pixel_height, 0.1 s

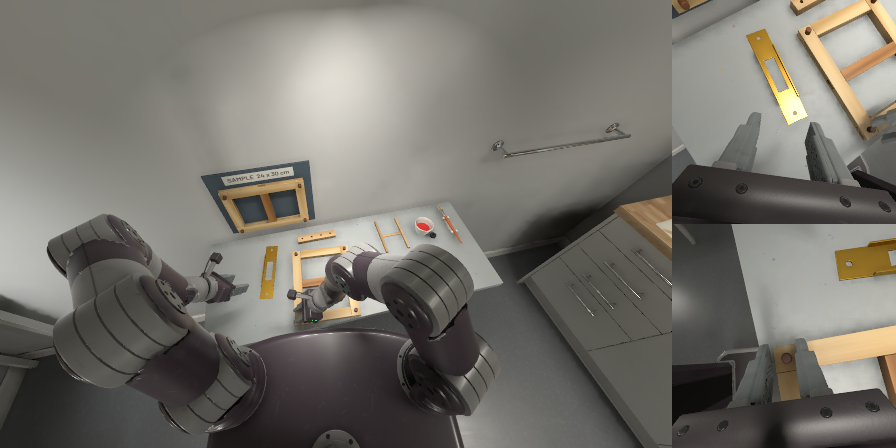R -129 885 258, -54 84 -7, -13 0 99, 28. L -324 777 330, 28 84 46, 85 0 -52, 52. Base. Camera 943, 0 80 59, 100 0 0

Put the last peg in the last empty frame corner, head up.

R296311099500500500508 L237283166 B500500500
